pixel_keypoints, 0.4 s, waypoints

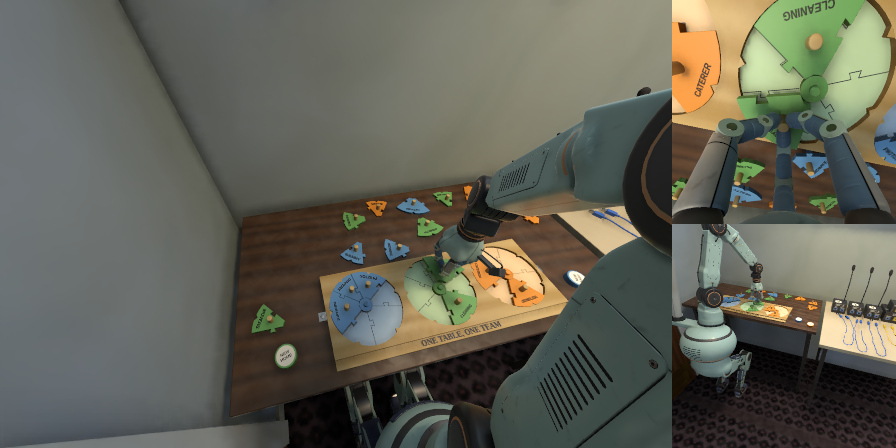R 295 115 606, 0 65 76, -100 -3 2, 7, tips 0 -12 145, 10 5 146, -10 5 146. Base. Head -13 50. Camera 1367, 0 -65 -76

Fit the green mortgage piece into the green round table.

R624525506609563505602563505t500514492i482489488m519490487 B500500500
